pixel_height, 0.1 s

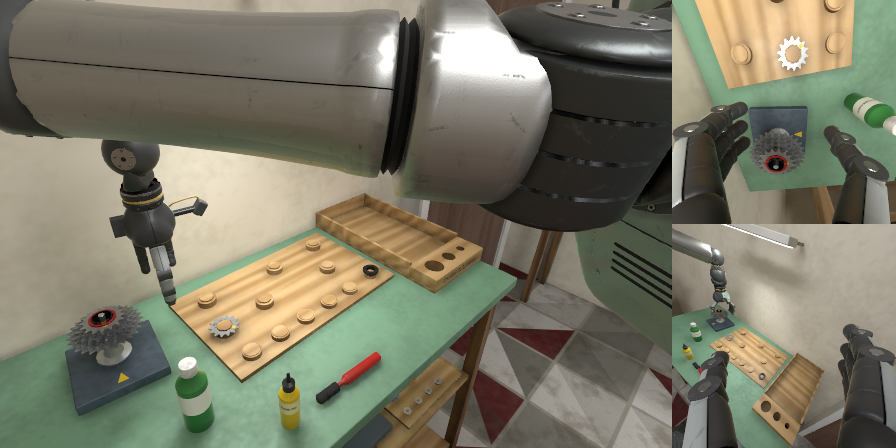R 351 66 750, -92 28 28, 19 -31 93, 126, tips 0 -75 145, 23 74 147, 0 74 147, -23 74 147. L -296 427 563, 0 100 2, 51 2 -86, 90, tips 0 57 146, 23 -49 147, 0 -50 147, -23 -48 147. Base. Camera 603, 1 49 87, 100 -2 0

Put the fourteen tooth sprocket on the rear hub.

R534053537500500500500 L184277162500482499488t500492499i500504500m500504500r500505500 B500500500
